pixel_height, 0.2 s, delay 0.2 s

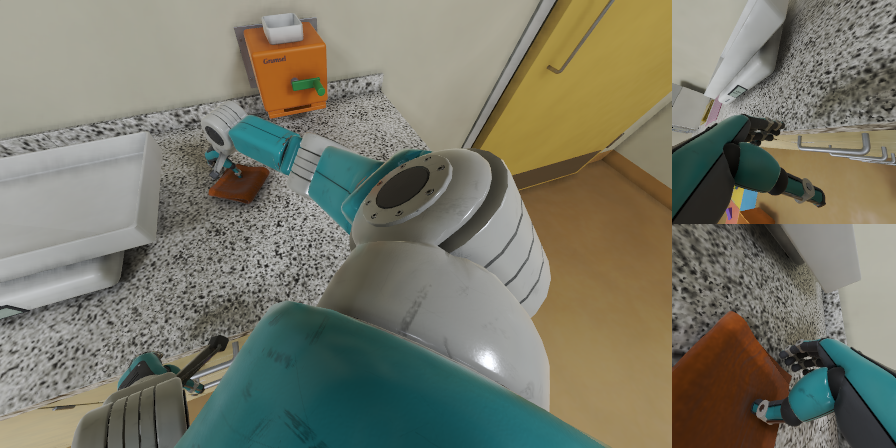R -242 394 398, 11 99 12, -91 5 40, 47, tips 10 2 82, 14 59 82, 3 60 82, -8 59 80, -19 61 72. L -211 376 9, 0 100 0, 90 0 -44, 63, tips 10 8 81, 14 -69 82, 3 -70 83, -8 -70 80, -19 -69 68. Camera 417, 0 84 55, 100 0 0

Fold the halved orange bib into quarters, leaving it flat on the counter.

R230172021491500504483t500509500i500491500m500492500r500491500l501493501 L175372041500500500500
